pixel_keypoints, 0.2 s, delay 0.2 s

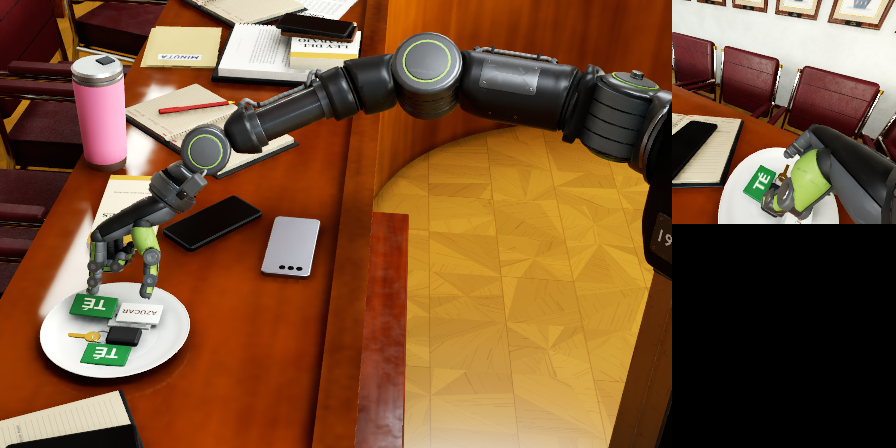R -285 82 1322, -4 100 7, -100 -4 2, 36, tips 16 14 113, 17 83 113, 6 50 70, -12 46 63, -26 44 58. Camera 912, 4 -83 -56

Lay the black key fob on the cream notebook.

R287494517308630517262627517t499499500i500504499m500500500r500500500l500500500
